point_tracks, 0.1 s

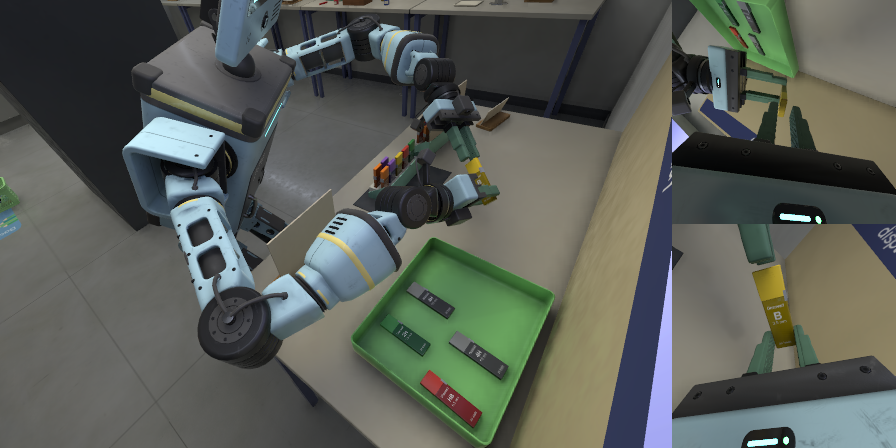R 294 -56 602, 88 -13 45, 38 -38 -84, 28. L 277 -145 634, 26 93 -27, 90 -13 42, 18. Base. Camera 582, -13 -68 -72
0: (439.5, 200.5, 0.547)
1: (474.2, 200.0, 0.622)
2: (493.4, 188.9, 0.581)
10: (446.8, 106.0, 0.666)
11: (473.8, 153.1, 0.642)
12: (460.8, 153.7, 0.626)
base: (0.000, 0.000, 0.000)

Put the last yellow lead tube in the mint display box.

0: (439.7, 200.6, 0.548)
1: (476.2, 199.2, 0.619)
2: (492.9, 189.6, 0.583)
10: (450.1, 113.2, 0.659)
11: (478.5, 160.5, 0.634)
12: (465.7, 161.4, 0.618)
